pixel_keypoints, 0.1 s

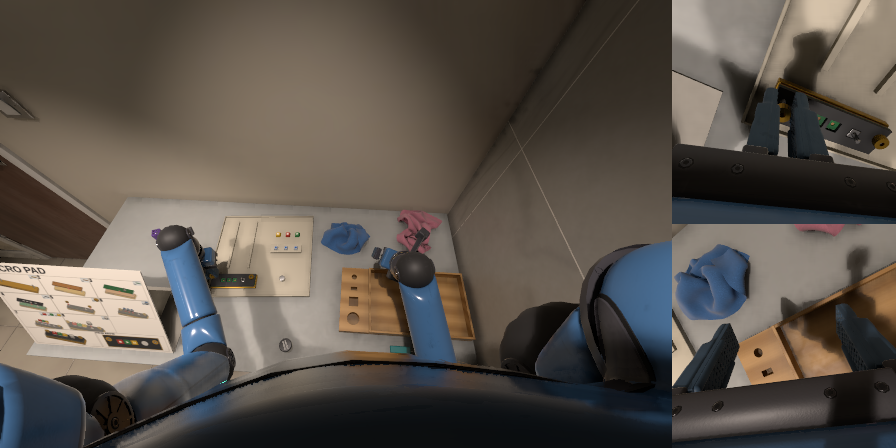R 163 103 739, 2 4 100, 92 39 -3, 94. L -407 160 829, 0 54 84, 97 -20 12, 15. Base. Camera 840, 0 -54 -84

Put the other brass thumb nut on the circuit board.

R564558500 L359549506379572504373573506 B500500500
